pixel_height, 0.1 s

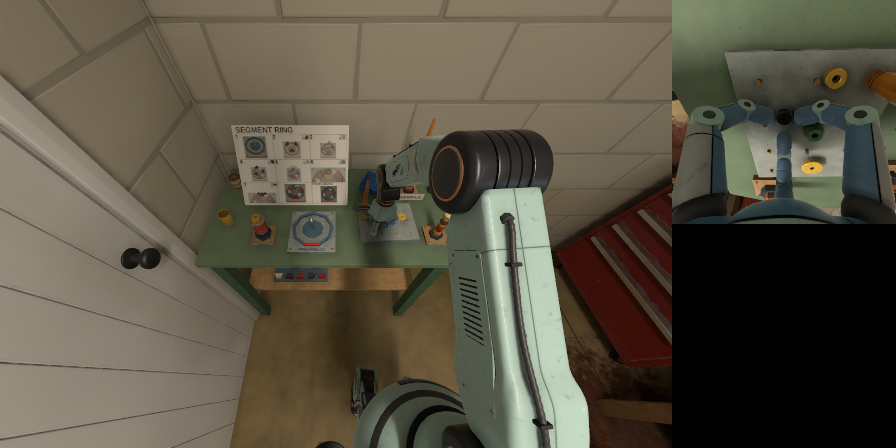R 156 686 469, 0 100 0, 48 0 88, 26, tips 0 -21 132, 18 11 131, -18 10 131. Base. Camera 713, 0 82 58, 100 0 0

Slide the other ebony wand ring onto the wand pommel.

R377228016500500500499t500500501i501500501m499500501
